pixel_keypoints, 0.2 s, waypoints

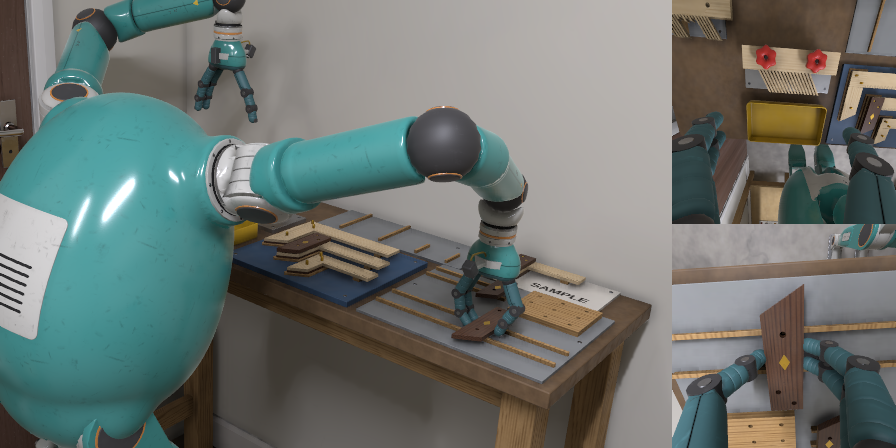R 249 164 1430, -7 94 34, -77 -26 58, 37, tips 0 -27 145, 12 27 146, -12 27 147. L -231 -243 1819, -6 94 34, 79 25 -56, 126, tips 0 75 145, 12 -74 147, -12 -74 147. Base. Camera 640, 5 -94 -34

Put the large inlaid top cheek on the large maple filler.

R657539498659645501637633495t500513496i500490497m500490497 L391243500
